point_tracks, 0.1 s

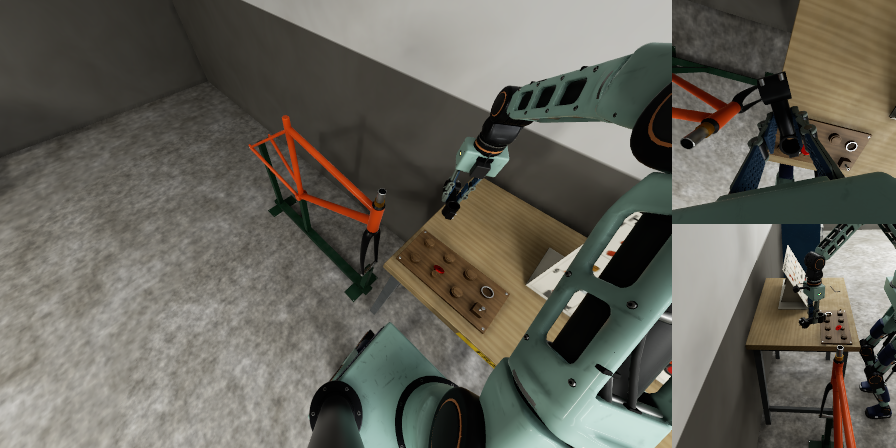R 355 -84 681, -1 53 85, 96 25 -15, 26. Base. Camera 684, 0 -53 -85
0: (472.8, 165.7, 0.579)
1: (444.2, 193.5, 0.684)
2: (459.8, 197.0, 0.677)
base: (0.000, 0.000, 0.000)

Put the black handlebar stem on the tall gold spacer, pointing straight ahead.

0: (460.8, 162.3, 0.574)
1: (435.9, 189.7, 0.682)
2: (447.4, 195.7, 0.670)
